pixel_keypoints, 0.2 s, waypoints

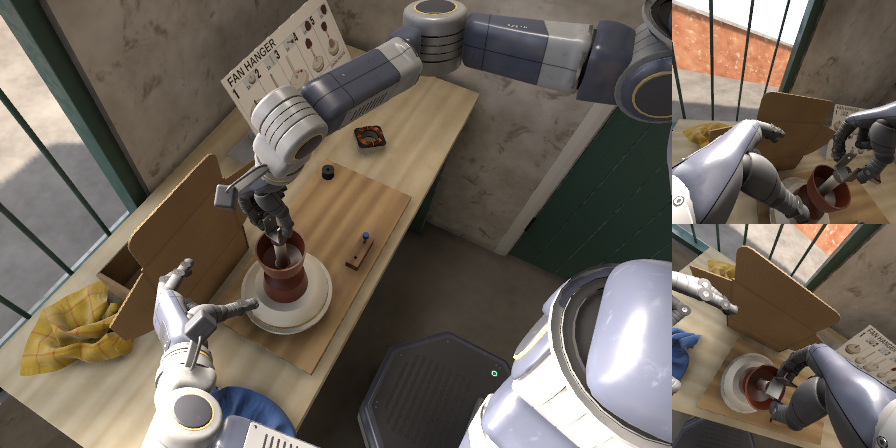R -98 2 711, 24 68 69, -76 -31 57, 34, tips 15 21 124, 23 70 125, 6 71 125, -10 43 56, -22 42 51. L -175 93 655, 37 -30 88, 88 42 -23, 96, tips 15 12 123, 24 -105 124, 6 -106 126, -10 -40 66, -22 -39 60. Base. Camera 910, 3 -54 -84

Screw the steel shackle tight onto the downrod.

R407419497453507499424494501t500495500i500506500m500506500r500499502l501499502 L323652500t500499500i500500500m500500500r500500499l500500499 B500500500
